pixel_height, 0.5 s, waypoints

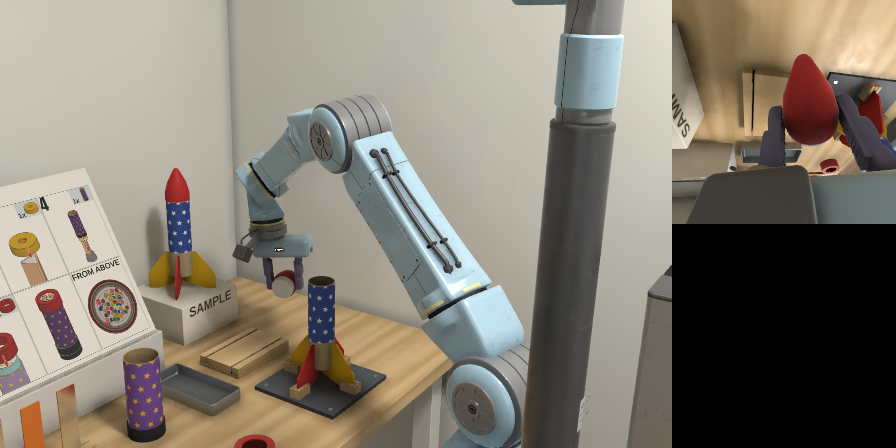R -112 540 1333, 9 100 -4, 97 -9 -21, 43. Camera 660, 0 30 95, 100 -1 0

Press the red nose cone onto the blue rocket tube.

R286245209557517473497
